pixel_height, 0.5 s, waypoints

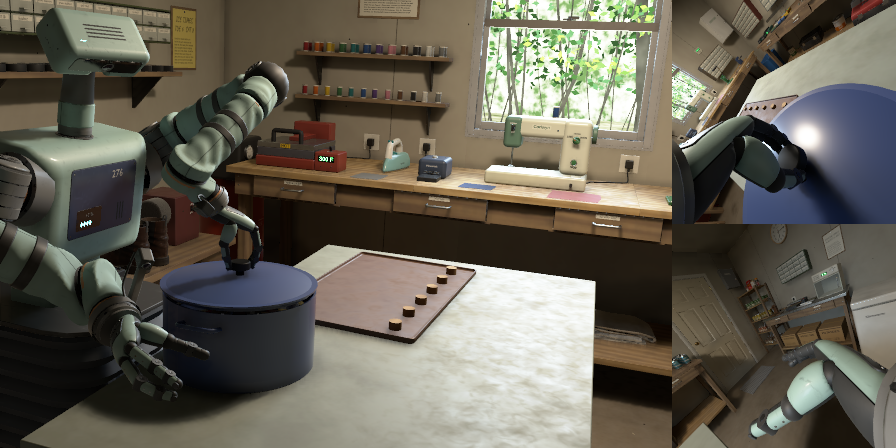R -158 364 778, 93 34 -16, -17 0 -98, 81, tips 13 -10 103, 20 86 105, 5 88 105. L -161 377 1276, 0 100 0, -84 0 -54, 29, tips 15 -17 105, 20 -60 106, 5 -59 105. Base. Camera 571, 1 23 97, 100 -5 0

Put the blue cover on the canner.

R186369208t500499500i500502500m500500500 L239267183500500500485t501471490i498517495m500513495
